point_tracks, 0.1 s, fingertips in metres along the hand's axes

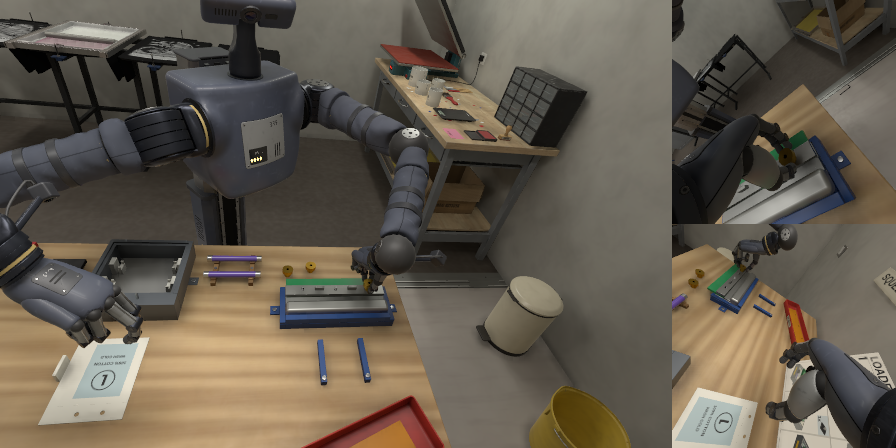R -341 153 497, -13 78 62, 99 15 2, 62, tips 15 8 125, 24 86 125, 6 86 125, -10 40 66, -22 39 60. L 82 143 817, -14 78 61, 13 62 -77, 20, tips 16 -30 124, 24 -64 124, 7 -65 124, -10 -42 56, -22 -41 51. Base. Camera 670, 13 -78 -61
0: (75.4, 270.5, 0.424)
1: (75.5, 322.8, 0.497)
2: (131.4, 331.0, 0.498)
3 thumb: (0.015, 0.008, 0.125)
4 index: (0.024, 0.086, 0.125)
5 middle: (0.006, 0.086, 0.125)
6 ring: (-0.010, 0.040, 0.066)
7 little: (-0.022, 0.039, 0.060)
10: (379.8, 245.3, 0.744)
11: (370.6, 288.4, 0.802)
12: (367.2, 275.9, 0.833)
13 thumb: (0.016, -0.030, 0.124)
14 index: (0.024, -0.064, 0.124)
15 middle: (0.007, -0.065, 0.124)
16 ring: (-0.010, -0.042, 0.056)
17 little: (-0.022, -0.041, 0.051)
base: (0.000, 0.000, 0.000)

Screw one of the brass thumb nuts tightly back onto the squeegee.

0: (75.0, 270.5, 0.424)
1: (75.1, 322.8, 0.497)
2: (131.3, 330.9, 0.498)
6 ring: (-0.010, 0.040, 0.065)
7 little: (-0.021, 0.039, 0.060)
10: (379.5, 245.0, 0.744)
11: (370.5, 288.0, 0.802)
12: (367.2, 275.7, 0.832)
13 thumb: (0.016, -0.029, 0.124)
14 index: (0.024, -0.065, 0.125)
15 middle: (0.006, -0.066, 0.124)
17 little: (-0.021, -0.041, 0.051)
